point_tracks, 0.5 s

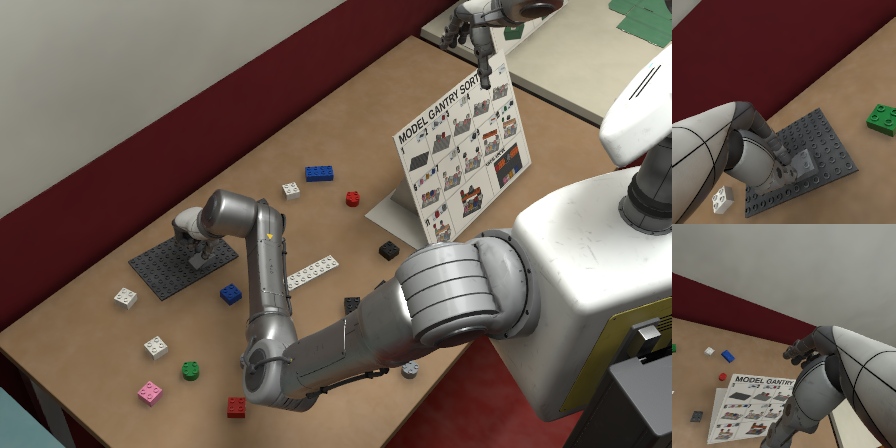R 223 -280 1369, -6 67 74, -37 -70 61, 104, tips 9 -10 133, 25 112 135, 7 113 135, -11 113 131. L -277 54 1626, -7 68 73, 74 53 -42, 0, tips 17 -40 135, 17 -62 136, 7 -47 80, -11 -43 71. Base. Camera 1306, 7 -67 -74
0: (477.8, -0.5, 1.281)
1: (481.5, 82.1, 1.331)
2: (447.7, 40.7, 1.407)
3: (0.009, -0.010, 0.133)
4: (0.025, 0.112, 0.135)
5: (0.007, 0.113, 0.135)
6: (-0.011, 0.113, 0.131)
10: (197.0, 208.9, 1.539)
11: (203.3, 252.0, 1.622)
12: (196.8, 246.8, 1.631)
13: (0.017, -0.040, 0.135)
14: (0.017, -0.062, 0.136)
15: (0.007, -0.047, 0.080)
16: (-0.011, -0.043, 0.071)
base: (0.000, 0.000, 0.000)

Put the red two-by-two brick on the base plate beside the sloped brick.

0: (478.0, -0.3, 1.281)
1: (481.5, 82.2, 1.331)
2: (447.8, 40.8, 1.407)
10: (195.7, 194.1, 1.509)
11: (202.3, 238.9, 1.592)
12: (195.6, 233.6, 1.601)
15: (0.007, -0.047, 0.081)
